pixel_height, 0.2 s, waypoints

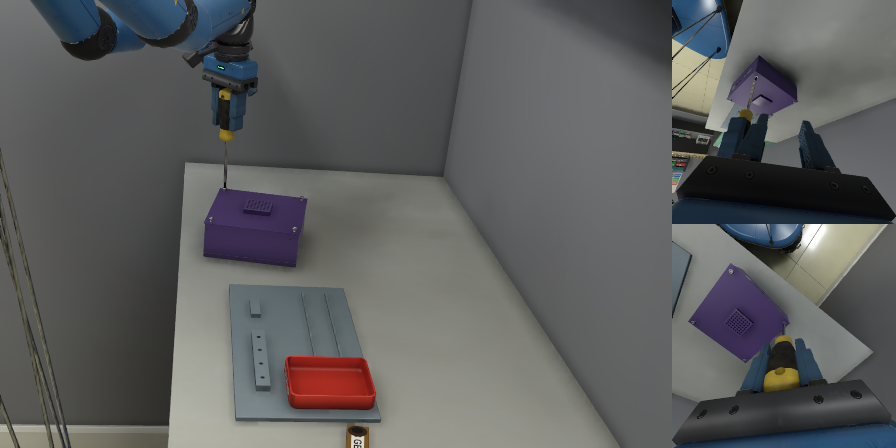R -149 519 1632, 1 100 3, -81 -1 59, 32. L -140 488 1739, 40 80 -44, 82 -9 57, 44. Base. Camera 735, 4 40 92, 99 -11 0

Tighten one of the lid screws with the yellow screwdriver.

R226121214500558501468 L238090247 B500500500
